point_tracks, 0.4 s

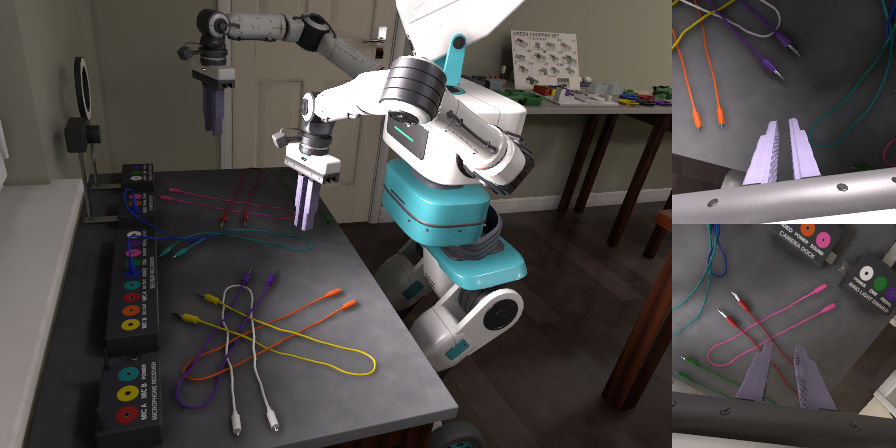R -323 -253 1320, -11 88 46, -68 -40 61, 30. L -72 -4 1122, -15 90 41, -67 -40 63, 15. Base. Camera 1370, 9 -88 -47
0: (212.2, 81.0, 1.266)
1: (217.4, 129.8, 1.305)
2: (207.4, 124.4, 1.336)
10: (309.8, 170.9, 1.073)
11: (298.0, 218.2, 1.133)
12: (307.9, 224.5, 1.111)
base: (0.000, 0.000, 0.000)

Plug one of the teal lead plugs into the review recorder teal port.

0: (212.5, 86.3, 1.275)
1: (218.7, 134.3, 1.317)
2: (208.7, 128.9, 1.347)
10: (313.2, 179.3, 1.152)
11: (303.8, 222.5, 1.217)
12: (315.0, 227.7, 1.199)
